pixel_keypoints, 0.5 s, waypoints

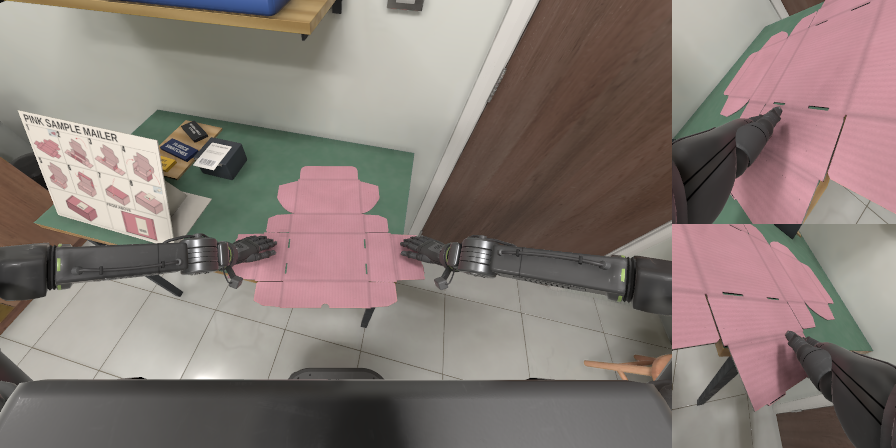R 235 118 703, 6 62 78, -49 -66 57, 24, tips 47 87 63, 22 120 81, 4 127 87, -15 121 82, -34 104 70. L -223 116 705, -6 63 78, -51 65 -56, 24, tips 47 -87 62, 23 -122 80, 4 -126 89, -15 -121 82, -34 -103 72. Base. Head 0 56. Camera 1438, 0 -56 -83

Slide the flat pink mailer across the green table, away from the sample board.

R579504542576550540568536533t500500500i500500500m500502499r500500500l500501500 L397503540401552532414532537t500500500i500499499m500497497r500500500 B500500500
